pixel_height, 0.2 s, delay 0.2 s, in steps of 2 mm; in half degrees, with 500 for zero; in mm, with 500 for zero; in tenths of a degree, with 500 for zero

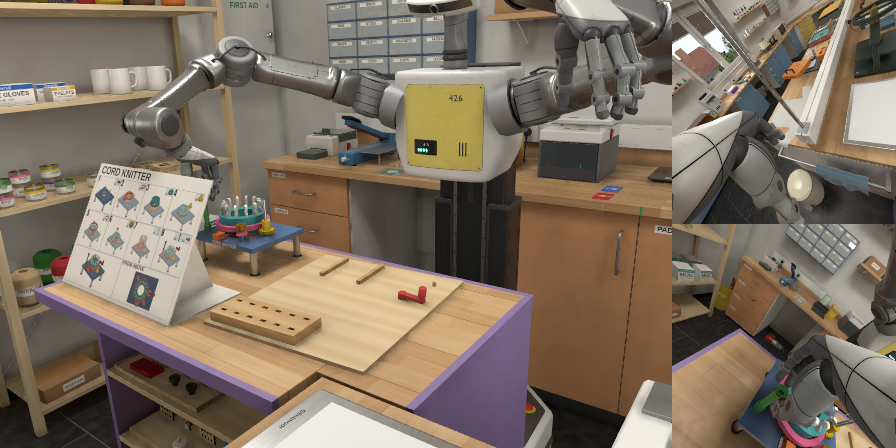R -354 348 1408, 3 100 4, 54 -5 84, 28, tips 15 29 134, 26 72 135, 6 73 135, -11 43 71. L 315 86 758, 0 100 0, -14 0 99, 104, tips 9 10 133, 25 -112 135, 7 -113 135, -11 -113 131. Base. Camera 1362, -1 30 96, 100 5 0

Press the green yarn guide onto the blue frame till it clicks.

R202196507500500500490t501504500i500495500m500494500r500500500 L581102638 B500500500
